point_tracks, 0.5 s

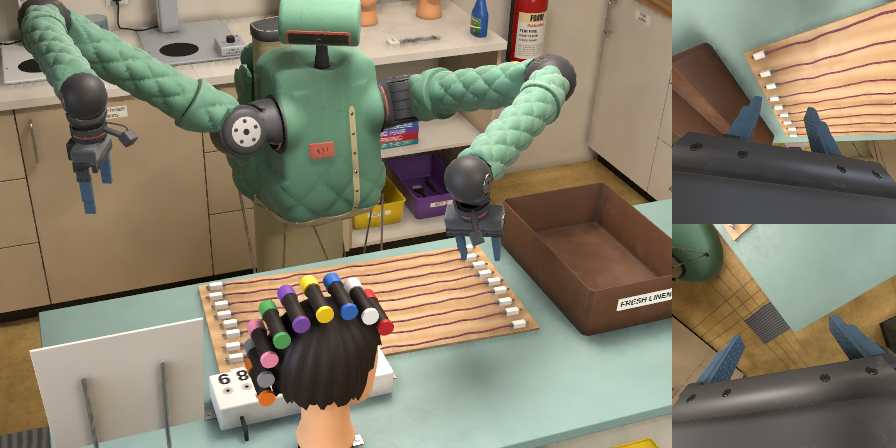R -474 -64 1842, 0 85 53, -6 53 -85, 110. L 292 59 1868, 22 69 69, -95 -2 32, 56. Base. Camera 1210, 0 -85 -52
0: (89.3, 137.0, 1.779)
1: (106.5, 175.3, 1.898)
2: (88.4, 207.8, 1.787)
10: (472.6, 210.8, 1.785)
11: (461.0, 251.8, 1.880)
12: (498.3, 253.0, 1.855)
base: (0.000, 0.000, 0.000)

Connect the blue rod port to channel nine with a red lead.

0: (90.0, 136.1, 1.780)
1: (129.7, 182.7, 1.870)
2: (65.8, 198.2, 1.815)
10: (476.3, 234.3, 1.799)
11: (480.5, 267.7, 1.897)
12: (503.6, 273.8, 1.865)
